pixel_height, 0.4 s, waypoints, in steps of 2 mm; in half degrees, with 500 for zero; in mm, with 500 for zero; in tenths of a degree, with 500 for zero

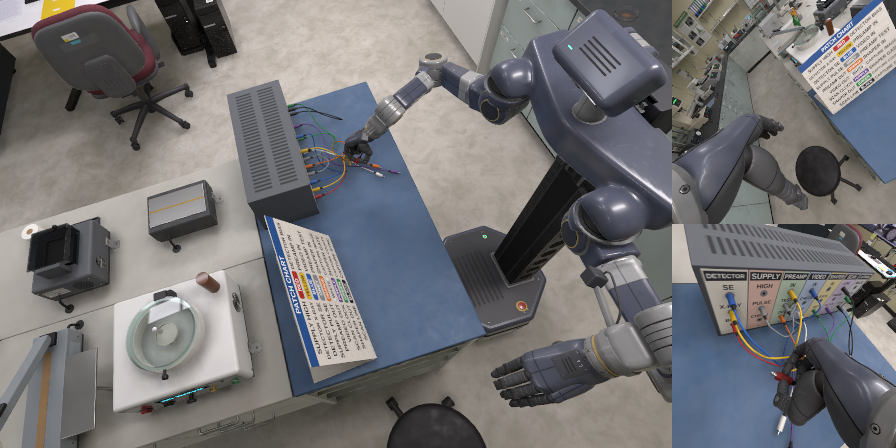R -52 1020 757, -1 95 -30, -85 15 51, 0, tips 18 35 105, 19 56 107, 7 45 62, -10 44 55, -22 42 51. L 251 734 76, 0 100 0, 96 0 27, 96, tips 15 12 123, 21 -106 124, 4 -106 125, -13 -107 122, -28 -104 102. Base. Camera 1994, -11 88 46, 99 12 0

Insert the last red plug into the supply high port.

R348159491496565496500t503517490i503484489m500500500r500500500l500500500 L529366630 B500500500
